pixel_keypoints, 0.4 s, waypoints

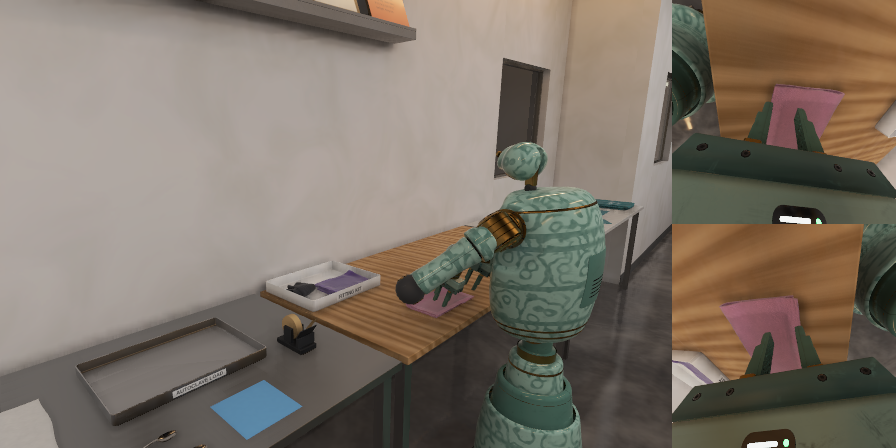R 556 252 1756, -32 88 34, 65 47 -60, 31. L 395 289 1601, -19 87 46, -65 -46 61, 31. Base. Camera 706, -1 -98 -22

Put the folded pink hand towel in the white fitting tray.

R636534507621569505634579496 L598552519588588519601598510 B500500500
